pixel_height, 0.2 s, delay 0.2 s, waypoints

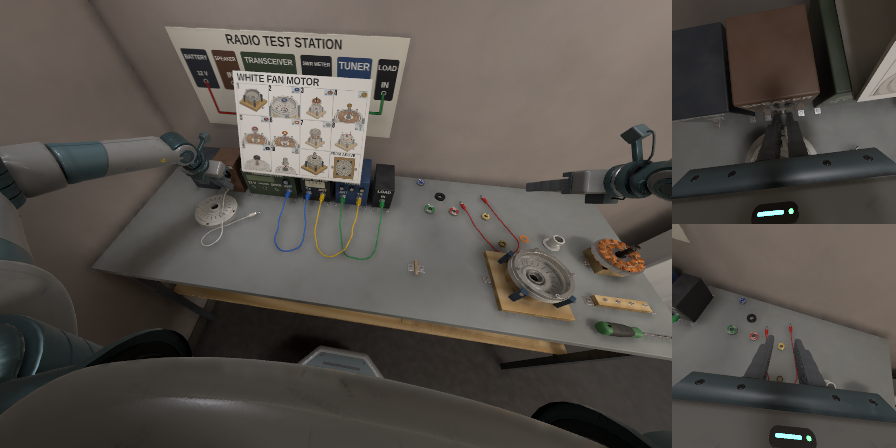R 554 432 440, -2 75 66, 100 0 3, 37. L -416 610 626, 6 92 39, 99 0 -15, 11. Base. Camera 662, 0 81 59, 100 0 0

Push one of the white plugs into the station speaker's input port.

R539186230500500500500 L226186051502500500489 B500500499
